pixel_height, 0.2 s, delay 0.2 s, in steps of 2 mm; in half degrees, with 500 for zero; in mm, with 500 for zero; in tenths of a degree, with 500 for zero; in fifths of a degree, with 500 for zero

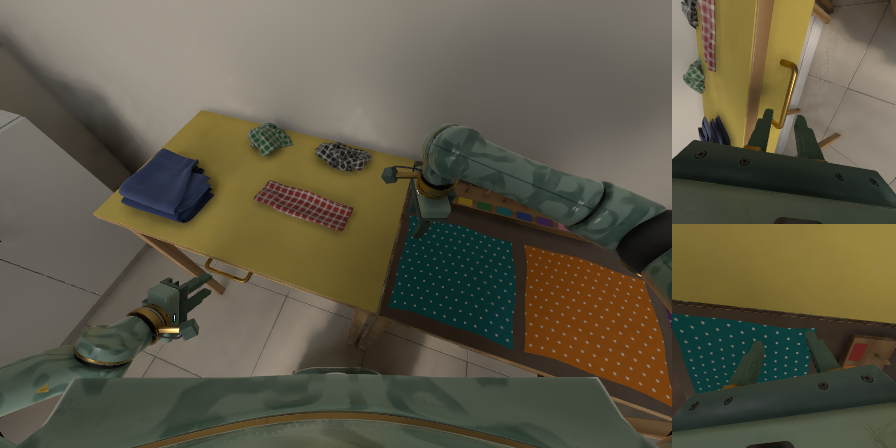R 184 486 313, 0 100 1, 0 -1 100, 58. L -303 565 186, 24 65 72, -21 76 -61, 31. Base. Head 0 58. Camera 1305, 0 85 53, 100 0 0

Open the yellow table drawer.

R415220409 L209286359520500494500 B500500500
